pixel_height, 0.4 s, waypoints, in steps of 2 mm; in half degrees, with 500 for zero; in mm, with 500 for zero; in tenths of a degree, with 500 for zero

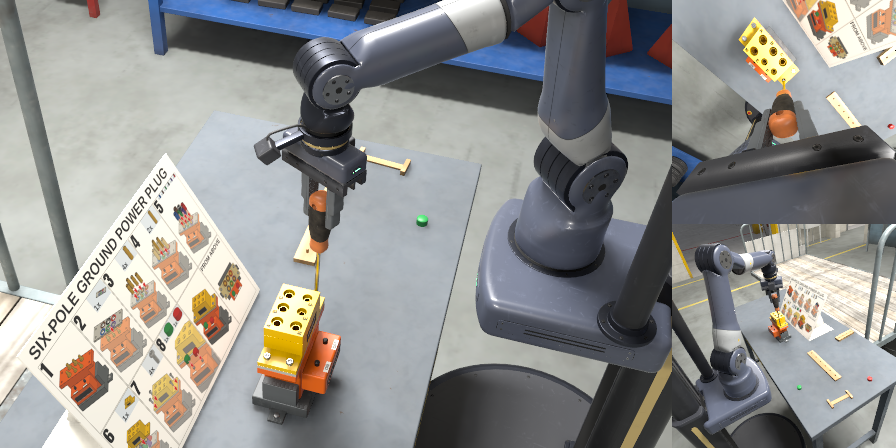R 13 769 863, 0 100 0, -74 0 67, 31. Base. Camera 1893, 3 68 74, 100 -4 0

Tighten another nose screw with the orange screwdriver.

R318210562500389500490 B500500500
